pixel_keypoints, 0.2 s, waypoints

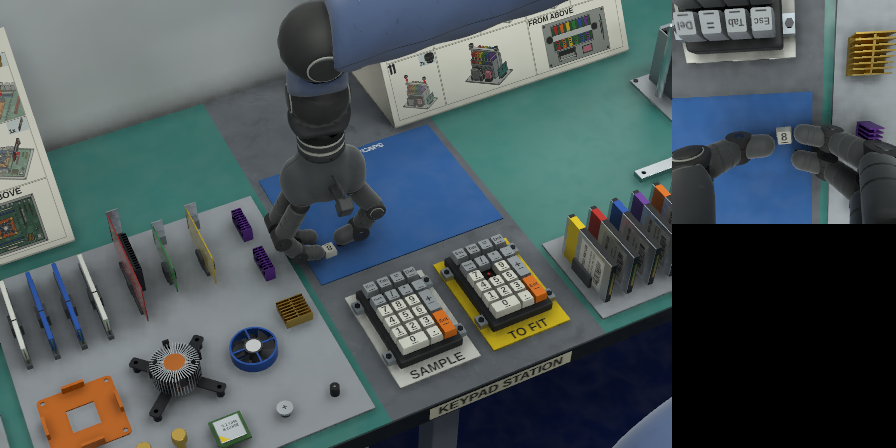R -12 29 1515, 4 70 72, -95 25 -19, 18, tips 0 -21 159, 15 20 160, -15 19 160. Camera 1964, -3 -70 -72

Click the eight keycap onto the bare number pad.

R487435500501526500479535501t500504500i500496500m500496500
